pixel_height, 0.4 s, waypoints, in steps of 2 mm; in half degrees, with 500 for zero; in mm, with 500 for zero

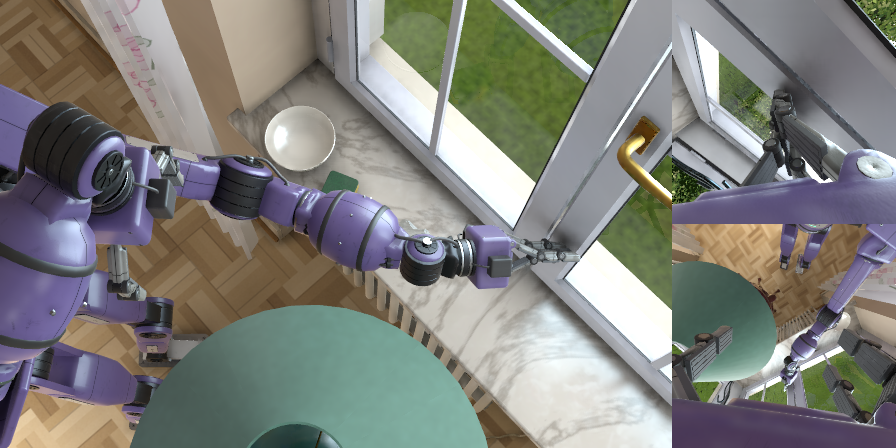R -256 926 306, 0 100 0, 6 0 100, 128. L 337 1401 426, 98 17 9, 3 -59 81, 0. Camera 2527, -3 94 33, 100 4 0

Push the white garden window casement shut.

R144236800 L562252563500500500500
